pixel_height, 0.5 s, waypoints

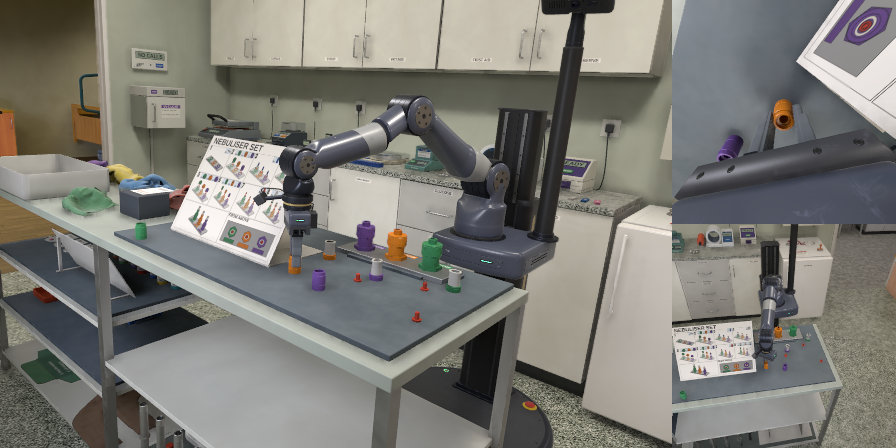R -72 376 1129, 0 100 1, -20 -1 98, 28. Base. Camera 421, 1 25 97, 100 -6 0

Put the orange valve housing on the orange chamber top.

R314232104500481500489 B500500500
